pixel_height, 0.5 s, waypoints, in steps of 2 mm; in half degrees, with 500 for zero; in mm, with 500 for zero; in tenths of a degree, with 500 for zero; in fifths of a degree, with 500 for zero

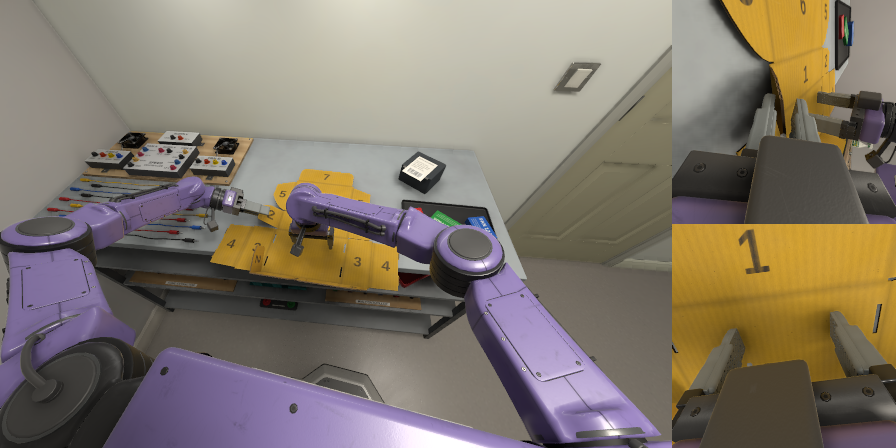R -68 608 390, 1 99 12, 99 0 -10, 93. L -229 581 491, 90 44 3, 42 -82 -39, 20. Base. Head 13 53. Camera 1474, 0 80 60, 100 0 0

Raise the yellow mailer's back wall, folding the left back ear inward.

R313243427500500500501 L268212443500500500499 B500500501 E499499
